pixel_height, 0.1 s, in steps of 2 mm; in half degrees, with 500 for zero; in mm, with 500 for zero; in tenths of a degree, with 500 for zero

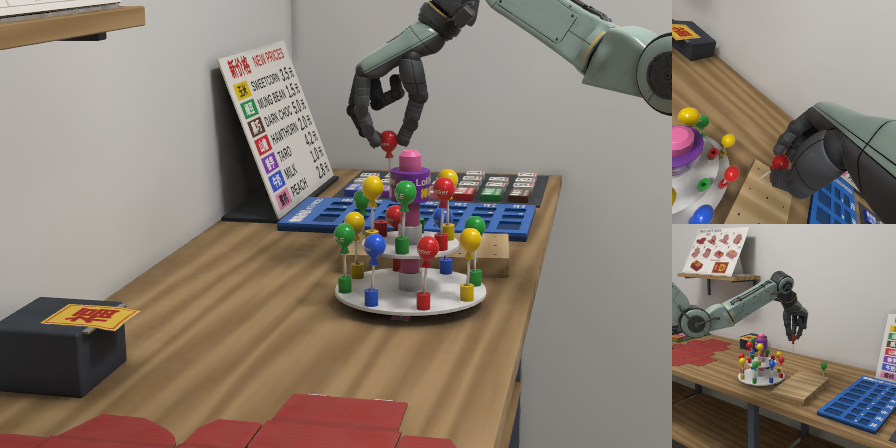R 72 262 1601, 0 100 1, -98 0 18, 20, tips 20 36 148, 31 74 150, 8 76 150, -13 51 67. Base. Camera 1324, 0 24 97, 100 2 0

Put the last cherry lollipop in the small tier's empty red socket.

R387131534500482500485t501506499i499496499m500497499r500500500
